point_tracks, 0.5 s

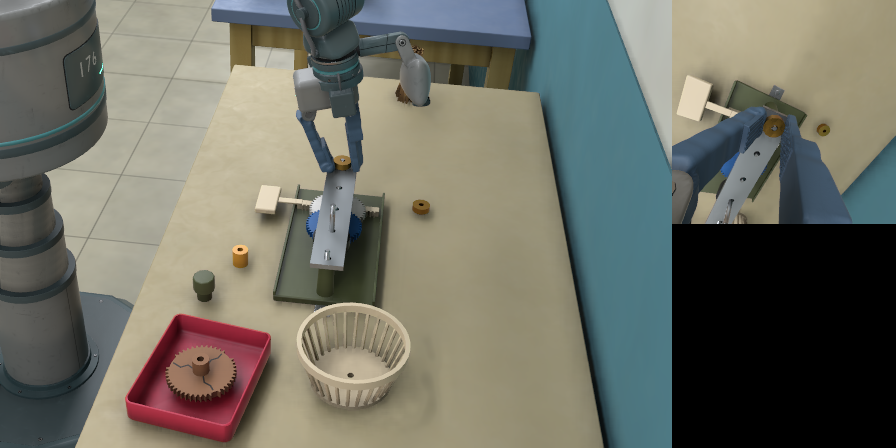R 21 -92 1274, 14 78 61, 98 -17 0, 23. Camera 771, 5 -80 -60
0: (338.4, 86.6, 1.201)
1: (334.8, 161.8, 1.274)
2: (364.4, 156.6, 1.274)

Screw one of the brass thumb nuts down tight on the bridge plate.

0: (338.3, 86.2, 1.203)
1: (343.3, 160.8, 1.274)
2: (357.1, 159.6, 1.271)
